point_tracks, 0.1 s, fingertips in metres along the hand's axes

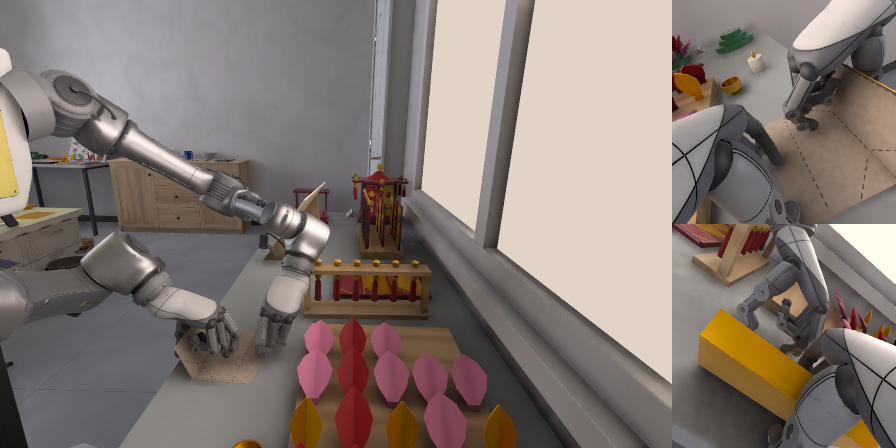R -229 241 628, 10 96 26, 99 -8 -8, 26, tips 15 22 122, 17 81 124, 7 47 80, -11 44 72. L -140 233 673, -29 92 27, 5 -26 96, 26, tips 15 -22 122, 17 -81 124, 7 -47 80, -11 -43 71. Base. Camera 412, 2 -96 -27
0: (196.4, 295.7, 0.597)
1: (197.5, 356.0, 0.630)
2: (221.8, 354.7, 0.626)
3 thumb: (0.015, 0.022, 0.122)
4 index: (0.017, 0.081, 0.124)
5 middle: (0.007, 0.047, 0.080)
6 ring: (-0.011, 0.044, 0.072)
10: (278.6, 288.9, 0.641)
11: (266.3, 335.3, 0.695)
12: (260.4, 349.3, 0.651)
13 thumb: (0.015, -0.022, 0.122)
14 index: (0.017, -0.081, 0.124)
15 middle: (0.007, -0.047, 0.080)
16 ring: (-0.011, -0.043, 0.071)
base: (0.000, 0.000, 0.000)

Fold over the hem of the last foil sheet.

0: (189.9, 292.2, 0.595)
1: (189.4, 352.4, 0.628)
2: (214.1, 351.8, 0.625)
3 thumb: (0.015, 0.021, 0.123)
4 index: (0.017, 0.082, 0.124)
6 ring: (-0.011, 0.044, 0.071)
10: (278.3, 290.6, 0.643)
11: (266.0, 336.4, 0.698)
12: (259.7, 351.3, 0.651)
13 thumb: (0.015, -0.020, 0.123)
14 index: (0.016, -0.082, 0.124)
15 middle: (0.007, -0.047, 0.081)
16 ring: (-0.011, -0.043, 0.072)
